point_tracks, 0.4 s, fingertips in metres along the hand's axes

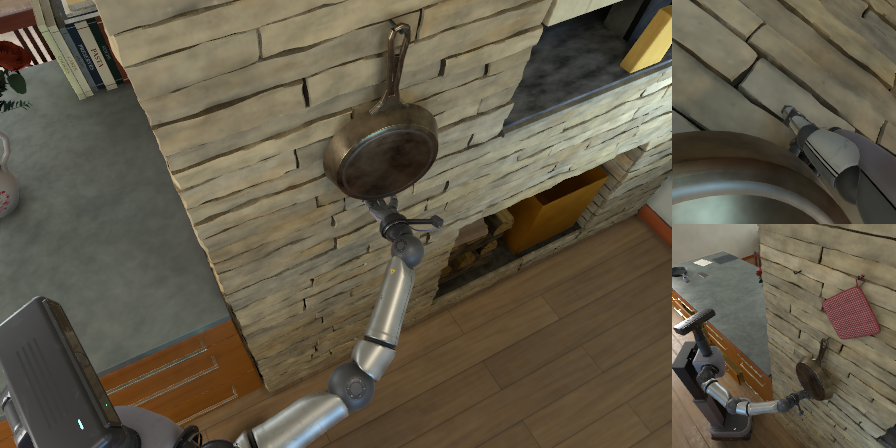R 103 -105 1136, -17 -98 8, -30 13 94, 0, tips 54 81 67, 20 67 88, 4 70 93, -11 66 89. Camera 2170, 0 -55 -84
0: (388.6, 228.8, 1.127)
1: (381.2, 176.9, 1.127)
2: (377.9, 178.7, 1.146)
3 thumb: (0.054, 0.081, 0.067)
4 index: (0.020, 0.067, 0.088)
5 middle: (0.004, 0.070, 0.093)
6 ring: (-0.011, 0.066, 0.089)

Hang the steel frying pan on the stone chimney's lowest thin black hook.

0: (393.5, 238.8, 1.138)
1: (382.5, 188.3, 1.143)
2: (379.5, 190.4, 1.162)
3 thumb: (0.053, 0.081, 0.067)
